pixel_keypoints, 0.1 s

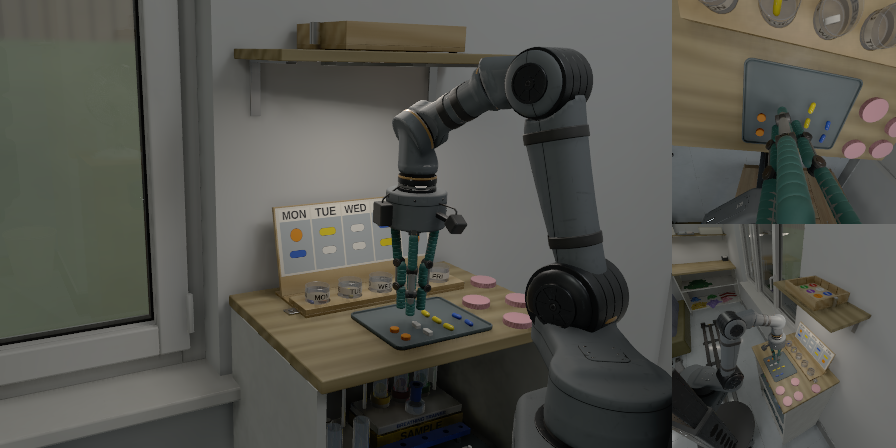R 128 136 1129, -2 97 25, 15 -24 96, 23. Base. Camera 1253, 2 -97 -25

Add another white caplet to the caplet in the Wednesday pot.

R580525497 B500500500
